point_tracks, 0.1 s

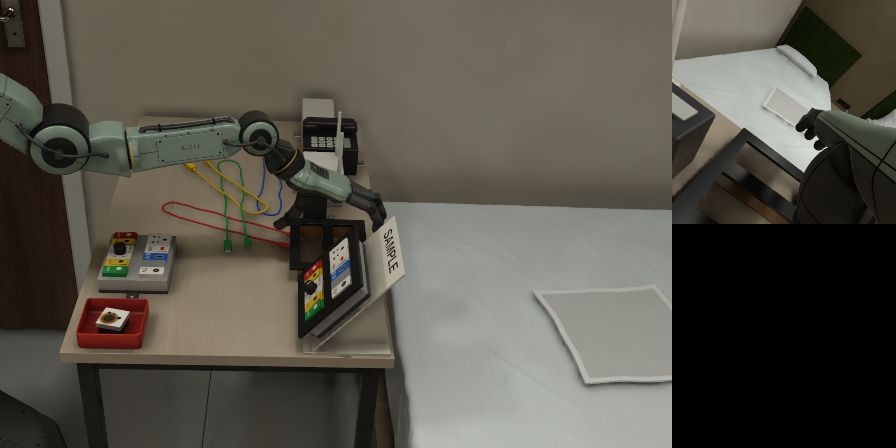R -12 6 1685, 4 83 56, 100 -7 3, 115, tips 18 -43 128, 27 154 127, 5 154 128, -18 146 129. Base. Camera 1013, 6 -83 -55
0: (326.1, 174.3, 1.619)
1: (295.1, 228.5, 1.684)
2: (362.8, 223.9, 1.687)
3: (0.018, -0.043, 0.128)
4: (0.027, 0.154, 0.127)
5: (0.005, 0.154, 0.128)
6: (-0.018, 0.146, 0.129)
base: (0.000, 0.000, 0.000)

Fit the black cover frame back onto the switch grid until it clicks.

0: (326.0, 174.2, 1.618)
1: (295.0, 228.5, 1.684)
2: (362.7, 223.9, 1.687)
3: (0.020, -0.044, 0.126)
4: (0.028, 0.155, 0.125)
5: (0.005, 0.155, 0.127)
6: (-0.016, 0.157, 0.123)
